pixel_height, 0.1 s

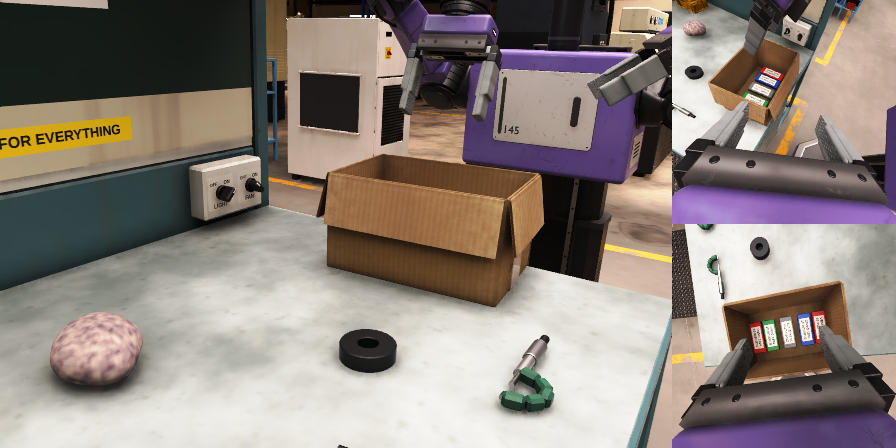R 147 86 794, -21 91 -35, -86 0 51, 94. L 372 59 806, -78 58 21, 26 0 97, 94. Camera 317, 1 31 95, 100 -2 0

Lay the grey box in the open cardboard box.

done
